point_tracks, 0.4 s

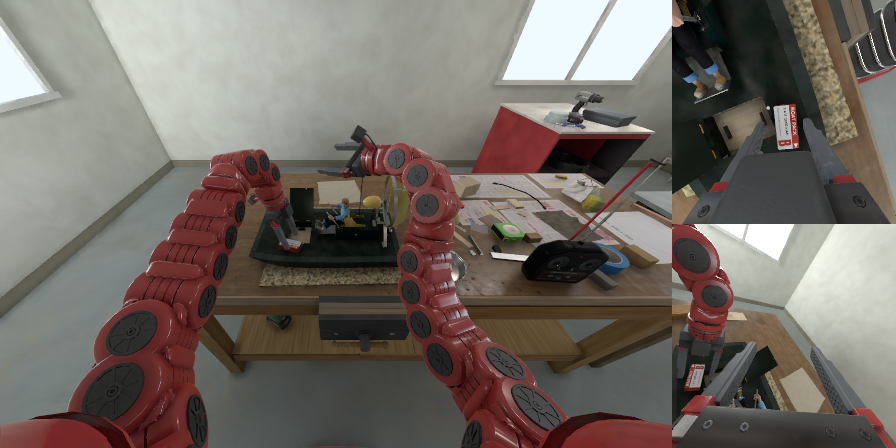R -16 -184 628, -69 -23 68, 53 -80 28, 79. L -151 50 744, 20 77 60, -28 63 -72, 56. Camera 613, 0 -75 -66
0: (362.7, 158.8, 0.546)
1: (319.5, 170.4, 0.614)
2: (338.7, 145.0, 0.641)
10: (276.8, 208.6, 0.672)
11: (284.6, 246.0, 0.717)
12: (294.3, 230.5, 0.772)

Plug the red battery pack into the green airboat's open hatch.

0: (362.7, 159.0, 0.546)
1: (319.6, 170.6, 0.614)
2: (338.7, 145.2, 0.642)
10: (275.2, 209.6, 0.674)
11: (283.3, 246.8, 0.719)
12: (292.8, 231.2, 0.774)
